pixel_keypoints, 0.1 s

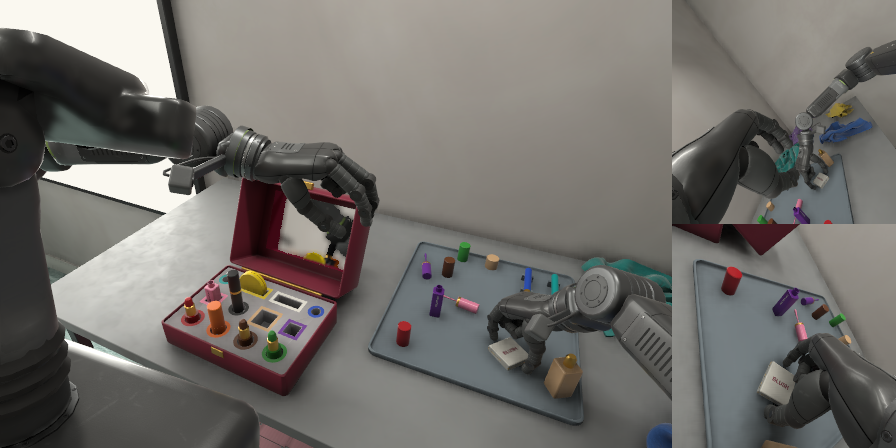R 291 209 681, 0 85 53, -41 -49 77, 39, tips 15 9 125, 15 84 125, 6 44 74, -10 40 66, -21 40 59. L 19 -4 521, 60 74 31, -77 44 47, 28, tips 15 -25 124, 24 -68 126, 6 -68 125, -10 -41 66, -21 -39 60. Base. Camera 559, 0 -85 -53

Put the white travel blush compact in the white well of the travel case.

R690604500684704503660668497t500504500i500495500m500500500r500500500l500500500 L455382500501505498528482502t500500500i500499500m499500500r500500499l500500500 B500500500
